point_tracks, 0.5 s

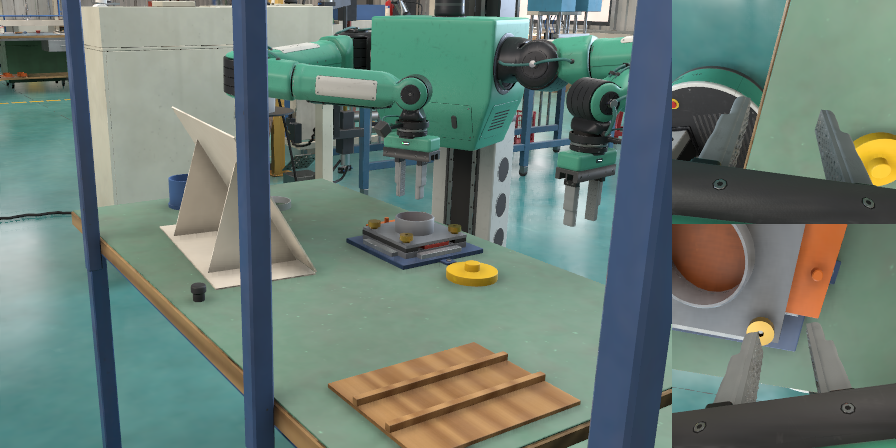R 157 -68 1619, -1 96 27, -80 -17 57, 35. L 440 -14 1373, -1 95 30, -80 17 -58, 52. Base. Camera 1262, 1 -96 -28
0: (411.0, 134.4, 1.587)
1: (420.3, 192.6, 1.604)
2: (397.8, 188.8, 1.635)
10: (587.2, 149.6, 1.337)
11: (567.3, 218.6, 1.352)
12: (591.8, 212.0, 1.393)
base: (0.000, 0.000, 0.000)

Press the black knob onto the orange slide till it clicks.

0: (363.3, 121.1, 1.610)
1: (375.2, 176.7, 1.645)
2: (349.5, 176.9, 1.641)
10: (595.1, 182.9, 1.254)
11: (573.9, 256.1, 1.267)
12: (599.8, 248.2, 1.309)
base: (0.000, 0.000, 0.001)
